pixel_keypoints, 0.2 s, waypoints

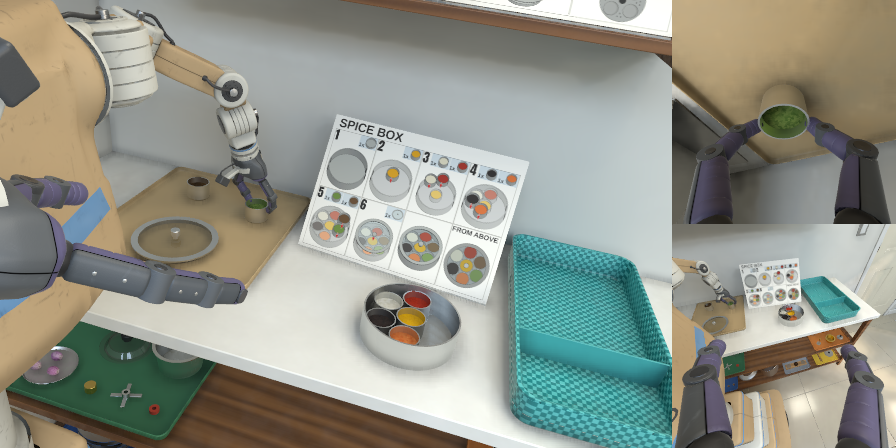R -128 10 360, 38 7 92, 82 43 -37, 126, tips 0 -74 146, 0 74 147. L -181 -49 1277, 9 70 71, -79 -39 48, 46, tips 0 32 146, 0 -31 146. Base. Camera 659, 12 -86 -50

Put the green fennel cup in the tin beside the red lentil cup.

R130504500235453500388598500 L412406499414459496431472502t500490498i500513498 B500500500
